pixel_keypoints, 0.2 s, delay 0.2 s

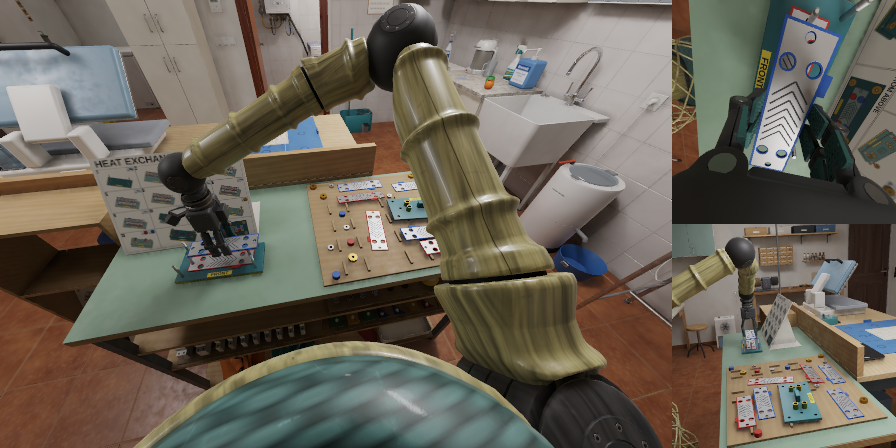R -326 53 646, 1 70 72, -17 -70 69, 55. Base. Head -19 46. Camera 597, 0 -70 -72

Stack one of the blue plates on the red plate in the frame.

R368481501383540506388514496 B500500500
